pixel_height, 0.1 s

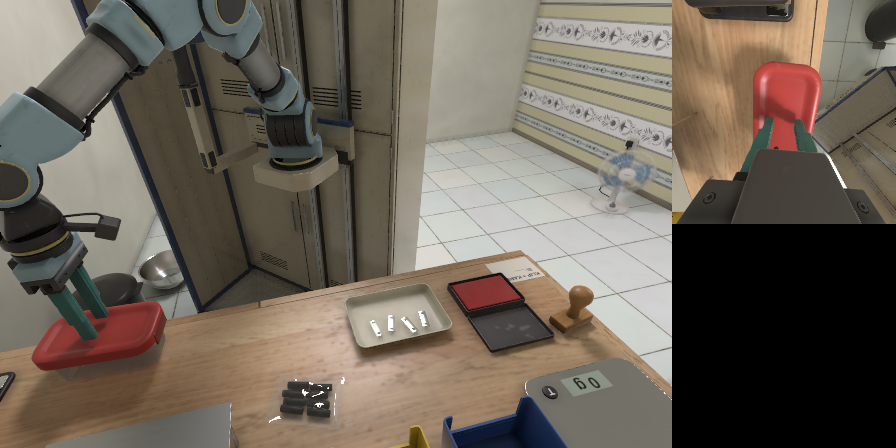R -388 387 354, 0 100 0, -16 0 99, 30. Camera 474, -3 55 83, 100 6 0

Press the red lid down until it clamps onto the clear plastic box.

R086297126499500500540
